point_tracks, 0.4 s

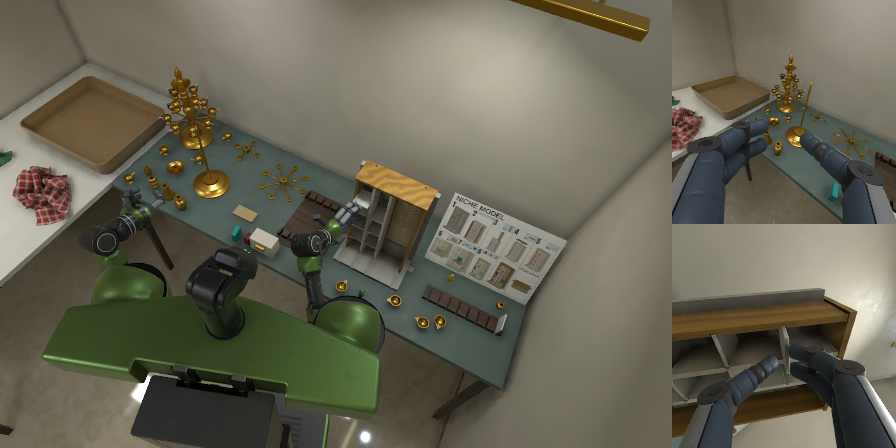R 66 -49 1408, 68 -65 33, -3 -48 -88, 11, tips 0 -15 145, 12 13 146, -12 13 147. L -581 -92 1290, -14 -58 80, 99 -7 13, 34, tips 0 26 145, 12 -25 147, -12 -25 146. Base. Camera 2276, 6 -56 -83
0: (330.1, 232.0, 1.368)
1: (354.8, 210.8, 1.422)
2: (354.9, 206.0, 1.395)
3: (0.000, -0.015, 0.145)
4: (0.012, 0.013, 0.146)
5: (-0.012, 0.013, 0.147)
10: (136.0, 215.4, 1.194)
11: (154.4, 192.6, 1.294)
12: (136.0, 193.6, 1.287)
13: (0.000, 0.026, 0.145)
14: (0.012, -0.025, 0.147)
15: (-0.012, -0.025, 0.146)
base: (0.000, 0.000, 0.000)

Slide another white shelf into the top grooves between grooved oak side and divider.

0: (335.7, 228.7, 1.387)
1: (359.9, 208.1, 1.442)
2: (360.1, 203.0, 1.413)
3: (0.000, -0.016, 0.145)
4: (0.012, 0.014, 0.146)
5: (-0.012, 0.014, 0.147)
10: (136.2, 215.3, 1.195)
11: (154.5, 192.5, 1.294)
12: (136.2, 193.5, 1.287)
